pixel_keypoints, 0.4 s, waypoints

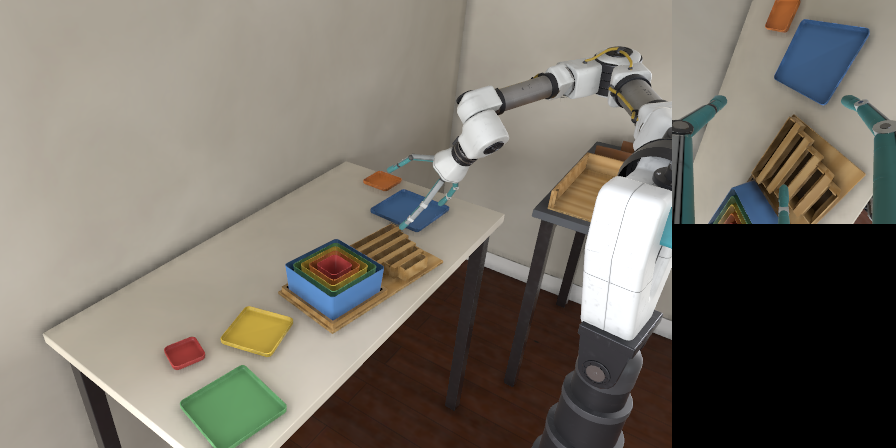R 195 -64 1444, -45 45 77, 56 81 -14, 175, tips 0 -94 199, 82 47 199, -82 47 199. Base. Camera 844, 1 -85 -53

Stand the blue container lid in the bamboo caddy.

R597413622552396606587482623t500498500i502501501m498502500 B500500500
